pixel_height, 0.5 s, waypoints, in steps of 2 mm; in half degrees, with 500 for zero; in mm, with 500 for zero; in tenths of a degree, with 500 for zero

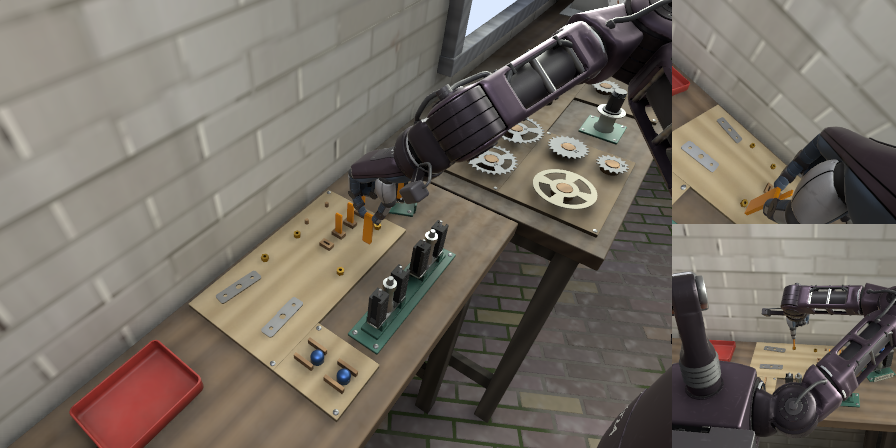R 49 439 467, -1 100 1, -79 -1 62, 4, tips 13 28 104, 13 50 105, 6 38 54, -8 35 47, -18 35 43. Base. Camera 1536, 0 70 71, 100 -1 0

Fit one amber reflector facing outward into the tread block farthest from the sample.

R379268513499500499496t501508497i501493498m500499501r500500500l500500500 B500500500
